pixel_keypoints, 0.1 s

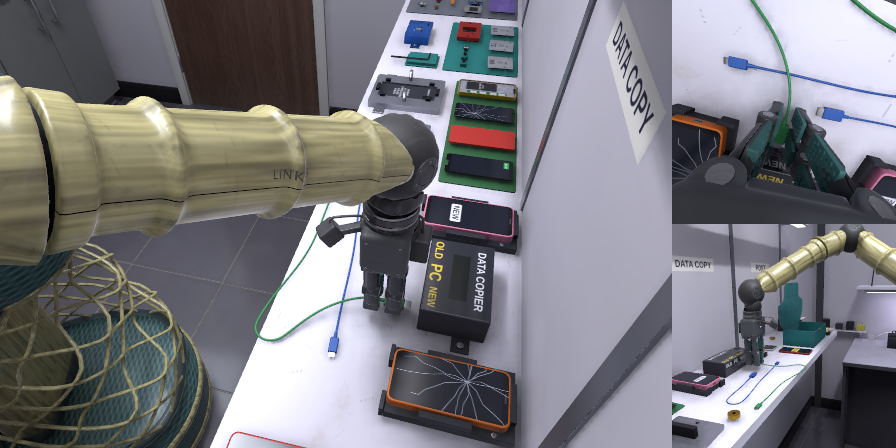R 66 95 641, 2 71 71, 27 -68 68, 15. Camera 563, -3 -70 -72

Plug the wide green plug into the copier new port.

R552513500547612508550595492
